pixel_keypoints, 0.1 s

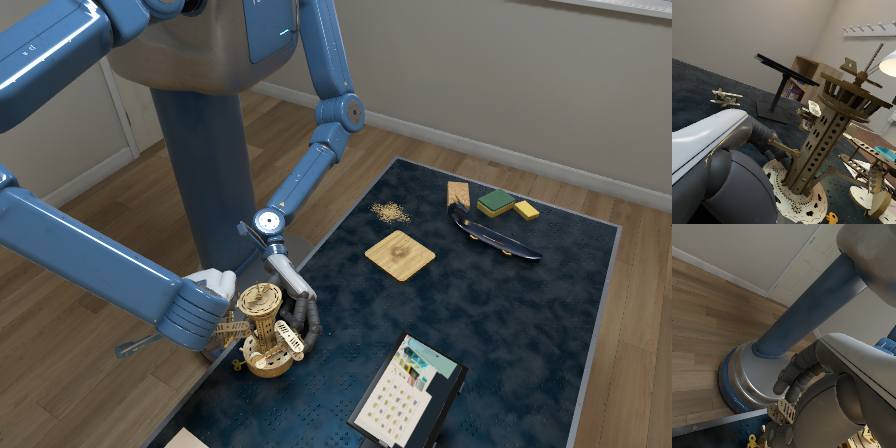R -246 210 944, 8 66 75, -32 -69 64, 38, tips 21 37 176, 34 96 178, 9 96 177, -15 57 94, -31 55 85. L -139 253 1049, -32 91 -27, -91 -21 37, 86, tips 22 -4 177, 34 -96 178, 9 -127 178, -14 -61 80, -31 -59 73. Camera 932, -1 -74 -67

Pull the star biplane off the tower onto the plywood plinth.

R358610504378678503374641503t500500500i500500500m500500500r500500500l500500500 L455593500419662498454680503t500483500i498511497m500507499r500500500l501500500
